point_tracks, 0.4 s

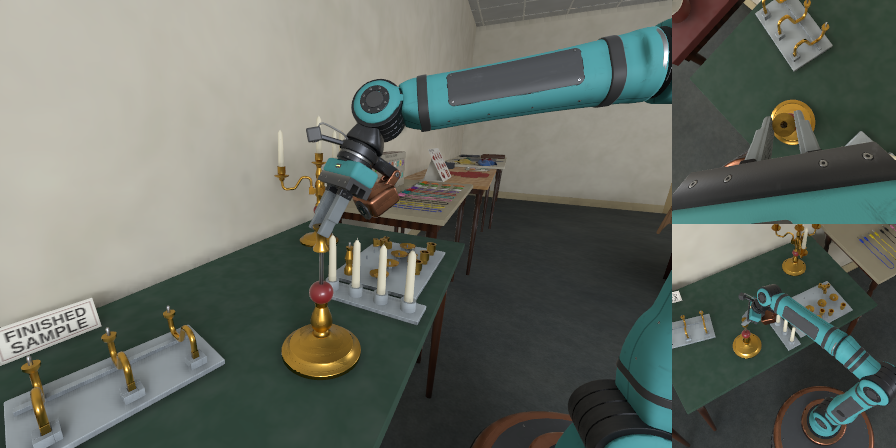R -26 5 537, -46 89 2, -45 -25 86, 29. Base. Camera 411, 1 -96 -28
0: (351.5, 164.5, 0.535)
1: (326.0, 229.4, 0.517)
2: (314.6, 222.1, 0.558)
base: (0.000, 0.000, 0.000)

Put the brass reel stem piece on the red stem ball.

0: (351.1, 186.5, 0.546)
1: (322.6, 248.1, 0.539)
2: (318.0, 244.5, 0.557)
